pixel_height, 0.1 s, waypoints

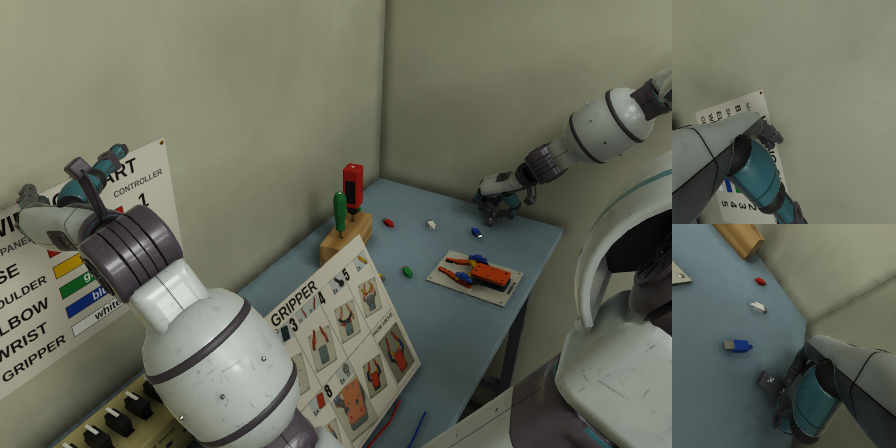R 448 852 1438, 17 94 30, -83 -3 56, 6, tips 24 39 133, 26 77 135, 9 55 93. L -366 372 734, -14 -9 99, 90 -43 9, 119, tips 21 14 152, 30 -130 154, 6 -130 154. Base. Camera 868, 0 52 85, 100 0 0

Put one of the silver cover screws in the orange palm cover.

R494212018500501500497t500503500i501496500m500500499 L073175497t500500500 B499500500
